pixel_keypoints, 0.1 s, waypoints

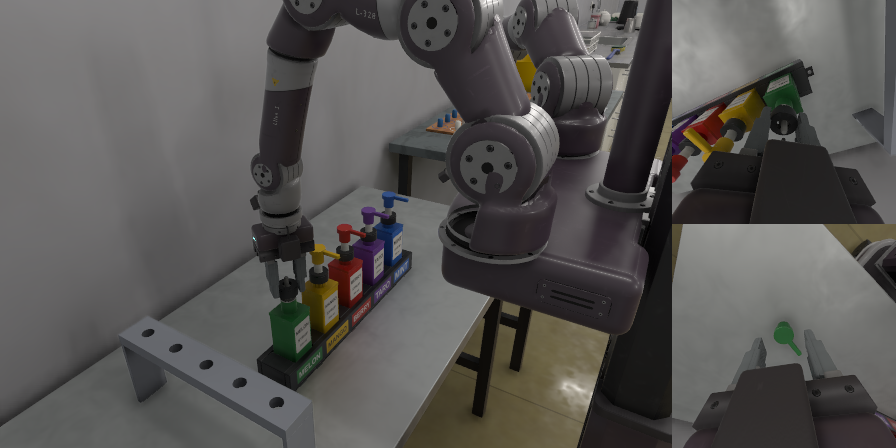R 378 -13 1355, 3 89 46, 20 45 -87, 56. L -86 109 863, 3 88 47, -93 20 -32, 37. Base. Camera 688, -3 -89 -46

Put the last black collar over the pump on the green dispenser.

R638432500628483500640501500 L445505503438599505464590501 B500500500
